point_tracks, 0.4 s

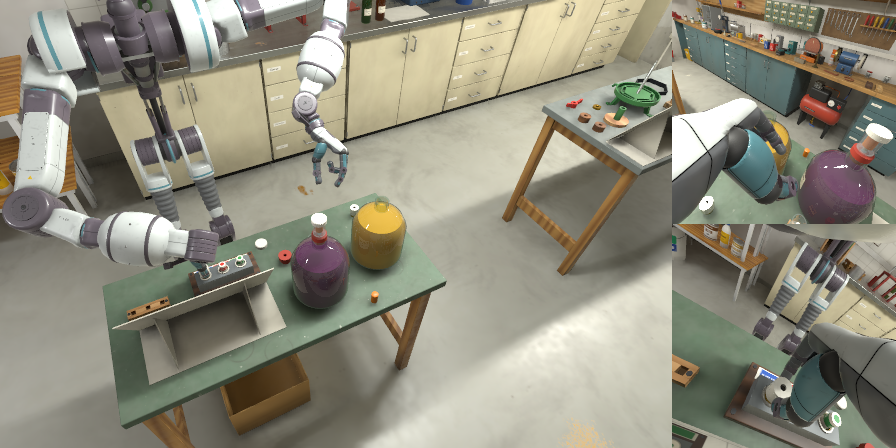R -431 140 1335, -1 68 73, -39 -67 63, 15, tips 21 32 153, 23 81 154, 9 55 90. L -24 -143 1327, -14 99 10, -98 -15 13, 23, tips 21 -27 154, 22 -88 155, 8 -54 93. Base. Camera 1185, 1 -68 -74
0: (193.9, 242.1, 1.247)
1: (203.6, 270.2, 1.324)
2: (201.6, 262.1, 1.346)
3: (0.021, 0.032, 0.153)
4: (0.023, 0.081, 0.154)
5: (0.009, 0.055, 0.090)
10: (332.7, 141.6, 1.314)
11: (321.1, 178.0, 1.330)
12: (334.2, 179.8, 1.324)
13: (0.021, -0.027, 0.154)
14: (0.022, -0.088, 0.155)
15: (0.008, -0.054, 0.093)
base: (0.000, 0.000, 0.000)

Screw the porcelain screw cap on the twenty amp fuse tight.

0: (193.8, 242.4, 1.246)
1: (200.9, 268.7, 1.327)
2: (204.3, 264.0, 1.340)
3: (0.023, 0.048, 0.149)
4: (0.025, 0.066, 0.150)
5: (0.009, 0.055, 0.084)
10: (332.7, 141.6, 1.314)
11: (321.0, 178.0, 1.330)
12: (334.2, 179.9, 1.324)
13: (0.021, -0.028, 0.154)
15: (0.008, -0.055, 0.093)
